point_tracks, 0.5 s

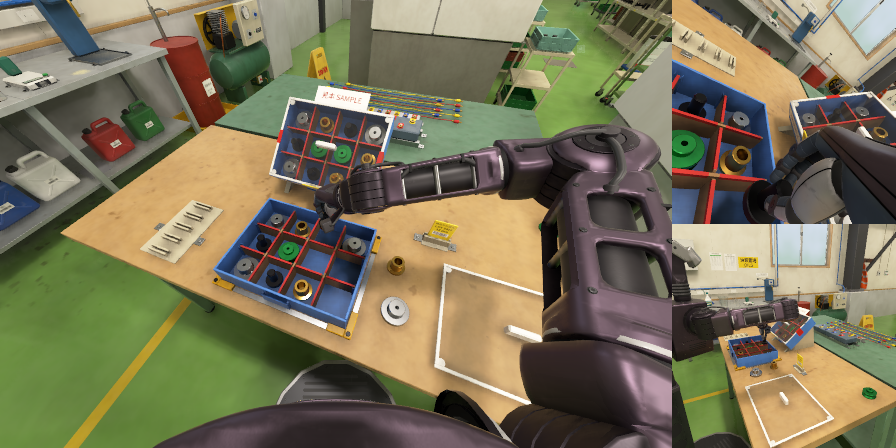R -23 -19 541, -6 54 84, -58 -70 41, 11, tips 13 28 104, 20 50 105, 4 54 105, -9 36 47, -18 35 43. Base. Head 0 52. Camera 527, 0 -62 -79
0: (326.9, 180.4, 0.440)
1: (329.1, 219.8, 0.534)
2: (321.8, 210.8, 0.547)
3: (0.013, 0.028, 0.104)
4: (0.020, 0.050, 0.105)
5: (0.004, 0.054, 0.105)
6: (-0.009, 0.036, 0.047)
7: (-0.018, 0.035, 0.043)
base: (0.000, 0.000, 0.000)
head: (0.000, 0.907)

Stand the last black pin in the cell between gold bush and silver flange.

0: (327.0, 188.9, 0.453)
1: (327.8, 224.3, 0.550)
2: (323.2, 218.5, 0.558)
3: (0.013, 0.042, 0.099)
4: (0.019, 0.044, 0.103)
5: (0.004, 0.045, 0.101)
7: (-0.018, 0.034, 0.044)
head: (0.000, 0.905)
